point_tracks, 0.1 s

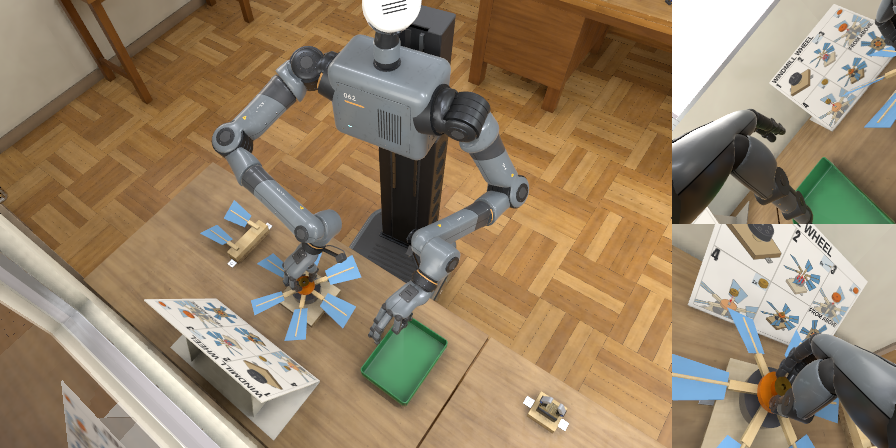R -92 167 1452, 10 54 83, -87 46 -19, 24, tips 17 25 124, 25 67 125, 6 66 125, -13 40 66. L 142 258 1278, -9 81 58, 78 -30 55, 96, tips 17 13 122, 29 -106 123, 6 -107 125, -13 -41 67. Base. Camera 1397, -10 -54 -83
0: (296.0, 261.0, 1.352)
1: (309.9, 277.4, 1.456)
2: (296.2, 284.8, 1.448)
3: (0.017, 0.025, 0.124)
4: (0.025, 0.067, 0.125)
5: (0.006, 0.066, 0.125)
6: (-0.013, 0.040, 0.066)
10: (399.4, 290.4, 1.209)
11: (407.7, 316.2, 1.309)
12: (374.5, 335.0, 1.246)
13: (0.017, 0.013, 0.122)
14: (0.029, -0.106, 0.123)
15: (0.006, -0.107, 0.125)
16: (-0.013, -0.041, 0.067)
base: (0.000, 0.000, 0.000)

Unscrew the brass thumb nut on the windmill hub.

0: (296.3, 260.7, 1.353)
1: (307.4, 278.5, 1.455)
2: (299.3, 283.1, 1.450)
3: (0.019, 0.050, 0.116)
4: (0.024, 0.054, 0.121)
5: (0.006, 0.056, 0.120)
6: (-0.013, 0.040, 0.063)
10: (399.5, 290.4, 1.208)
11: (407.7, 316.1, 1.309)
12: (374.5, 335.0, 1.246)
16: (-0.013, -0.040, 0.067)
